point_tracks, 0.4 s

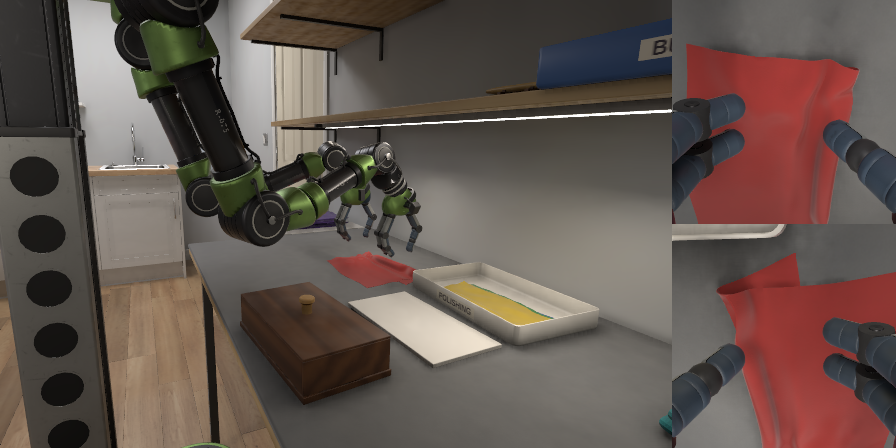R 159 60 1049, 3 98 21, -90 12 -43, 45, tips 0 -32 145, 12 31 147, -12 31 146. L 58 27 1205, 2 98 21, 90 -11 43, 46, tips 0 32 145, 12 -31 147, -12 -31 147. Base. Camera 1147, 1 -98 -20
0: (398.3, 199.8, 1.023)
1: (408.7, 245.0, 1.063)
2: (387.1, 248.7, 1.035)
3: (0.000, -0.032, 0.145)
4: (0.012, 0.031, 0.147)
5: (-0.012, 0.031, 0.146)
10: (354.7, 191.4, 1.180)
11: (364.9, 231.1, 1.219)
12: (345.1, 233.9, 1.191)
13: (0.000, 0.032, 0.145)
14: (0.012, -0.031, 0.147)
15: (-0.012, -0.031, 0.147)
base: (0.000, 0.000, 0.000)

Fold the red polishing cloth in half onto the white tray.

0: (388.0, 204.3, 1.017)
1: (398.2, 250.0, 1.055)
2: (375.9, 253.4, 1.027)
4: (0.012, 0.031, 0.146)
10: (349.9, 195.7, 1.176)
11: (359.3, 235.9, 1.214)
12: (339.1, 238.1, 1.186)
14: (0.012, -0.030, 0.147)
15: (-0.012, -0.032, 0.147)
